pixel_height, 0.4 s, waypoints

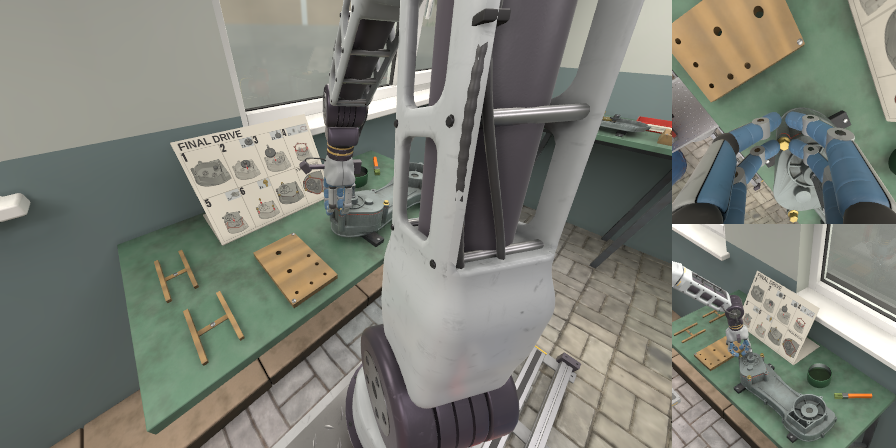R -1 365 503, -7 100 4, -20 -5 98, 4, tips 18 -10 147, 18 10 146, -18 13 148, -18 -13 147. Base. Head -39 40. Camera 490, 0 64 77, 100 0 0

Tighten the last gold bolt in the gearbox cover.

R334206124501528502503t500498500i500502500m500496498r500504499 B500500500
